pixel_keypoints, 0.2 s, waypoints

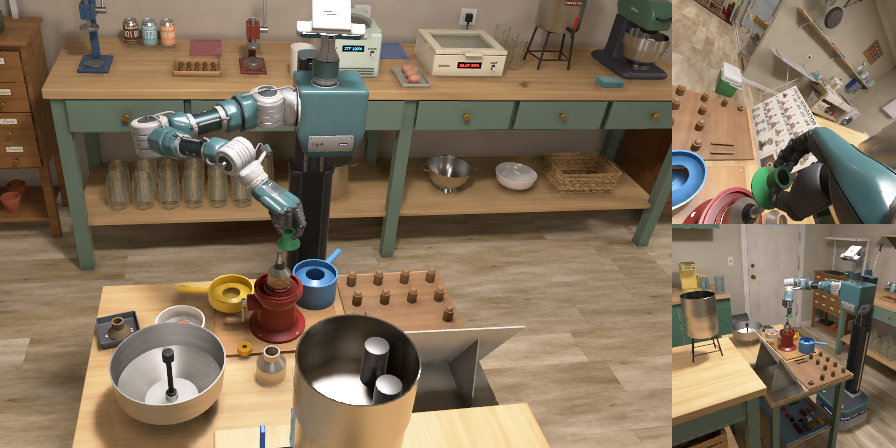R -113 18 1566, 10 87 49, 90 13 -42, 23, tips 15 25 124, 24 63 125, 7 64 125, -10 43 56, -22 42 51. Base. Camera 1209, 8 -83 -56

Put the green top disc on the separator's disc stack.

R436455507439520504449522507t501513497i499495499m500494498r500499500l500500500 B500500500
